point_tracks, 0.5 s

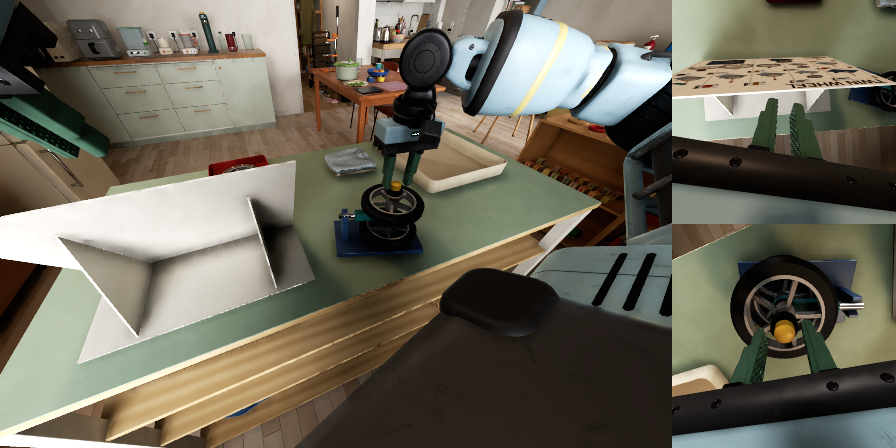R 129 -91 471, -1 73 68, -96 18 -21, 38. L -239 -76 206, -7 26 96, 99 -8 9, 15. Base. Camera 428, 0 -73 -68
0: (409.8, 119.9, 0.389)
1: (408.5, 177.6, 0.477)
2: (383.7, 181.5, 0.465)
10: (-235.9, -43.4, 0.090)
11: (96.3, 139.4, 0.208)
12: (54.3, 141.3, 0.204)
base: (0.000, 0.000, 0.000)

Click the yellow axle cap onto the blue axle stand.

0: (451.6, 69.6, 0.333)
1: (447.8, 144.7, 0.424)
2: (406.9, 149.9, 0.406)
10: (-236.3, -43.4, 0.090)
11: (96.1, 139.4, 0.208)
12: (54.1, 141.3, 0.204)
